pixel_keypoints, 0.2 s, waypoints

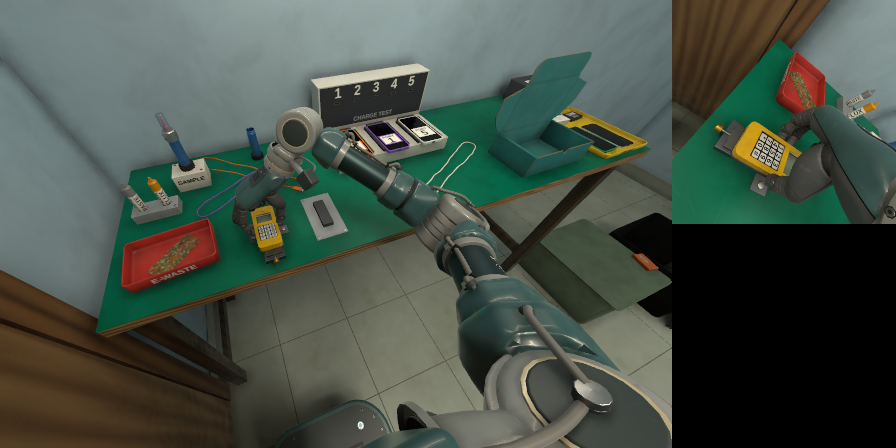R -155 1 552, -1 64 76, -93 27 -24, 43, tips 15 17 124, 24 75 125, 7 75 124, -10 43 56, -22 42 51. Camera 455, 0 -65 -76

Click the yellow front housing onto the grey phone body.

R417448531442503521420512529t504547481i497475493m499477492r500500500l501499501
